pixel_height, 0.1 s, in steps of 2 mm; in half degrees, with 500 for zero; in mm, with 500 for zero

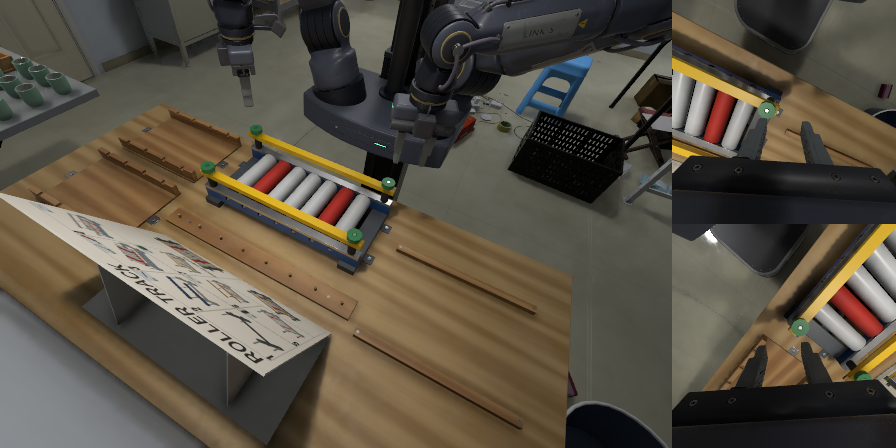R -184 392 698, 0 100 -1, 28 -1 -96, 42. L 177 392 501, 0 100 0, 99 0 -12, 42. Camera 1372, 5 77 63, 100 -7 0

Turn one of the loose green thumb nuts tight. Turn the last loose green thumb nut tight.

R243085500500500500500 L418149499500500500500
